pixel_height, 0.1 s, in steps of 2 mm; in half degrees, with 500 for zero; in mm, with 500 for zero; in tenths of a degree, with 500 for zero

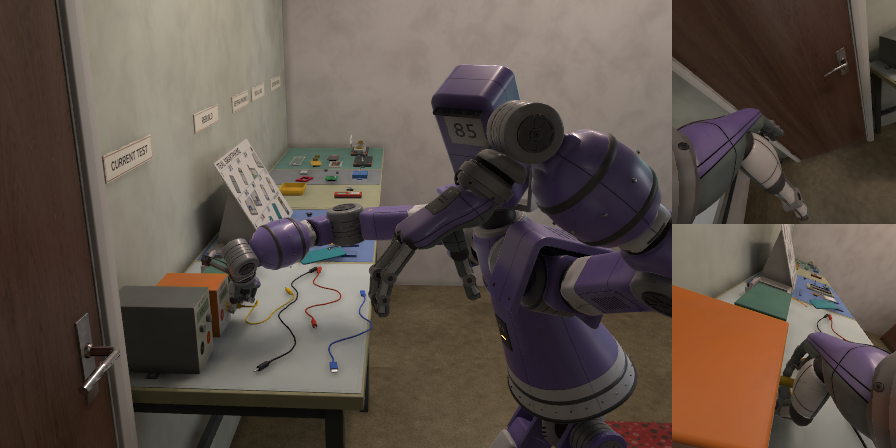R -271 700 1536, -26 96 6, 24 1 97, 6, tips 16 31 106, 19 59 107, 7 45 63, -10 43 56. L 103 313 721, 0 100 0, 98 0 18, 96, tips 15 12 123, 21 -106 124, 4 -106 125, -13 -107 122. Base. Camera 1667, -1 29 96, 100 2 0

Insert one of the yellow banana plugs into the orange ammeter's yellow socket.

R235309483500500500501t500500499i500501500m500500500r500500500 L425294677 B500500500
